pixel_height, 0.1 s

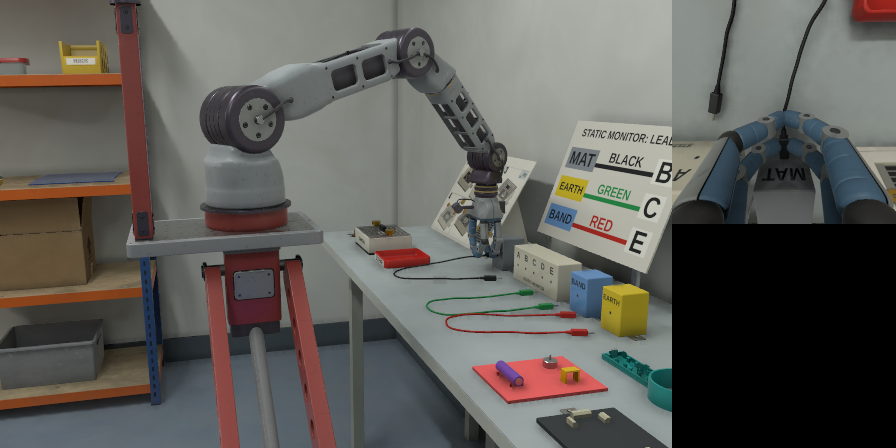R 379 420 1650, 0 100 0, -23 0 97, 0, tips 18 -4 145, 18 5 146, -18 10 146, -18 -11 146. Base. Camera 467, 0 20 98, 100 2 0

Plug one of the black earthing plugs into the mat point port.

R486251047500500499500t500537468i500450449m500446446r500554448 B500500500
